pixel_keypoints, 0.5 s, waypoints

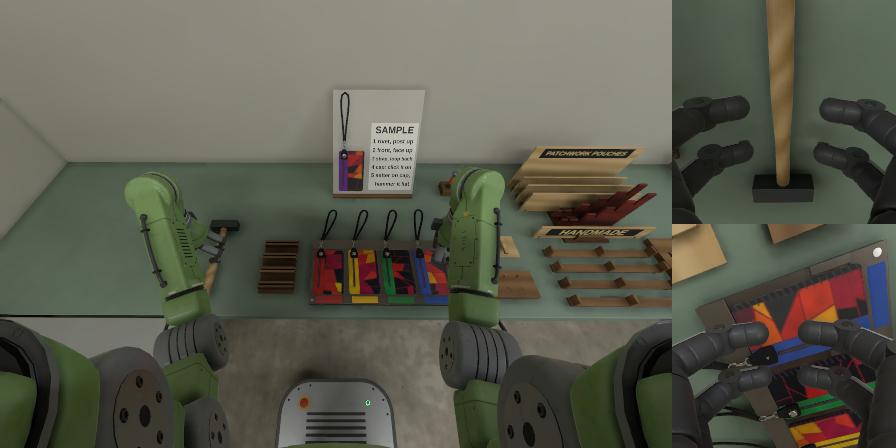R 287 83 730, 3 61 79, -31 76 -57, 18, tips 18 -17 130, 18 17 130, -18 17 131, -18 -17 131. L -361 88 733, -1 59 81, -100 -4 2, 45, tips 18 31 131, 18 -31 131, -18 -30 130, -18 31 130. Base. Head 0 54. Camera 1540, 0 -58 -81

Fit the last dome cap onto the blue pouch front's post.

R669520497642544503654566498t500500500i500500500m500500500r500500500 L349509499355545499381547499t500500500i500499500m500499500r500501500 B500500500
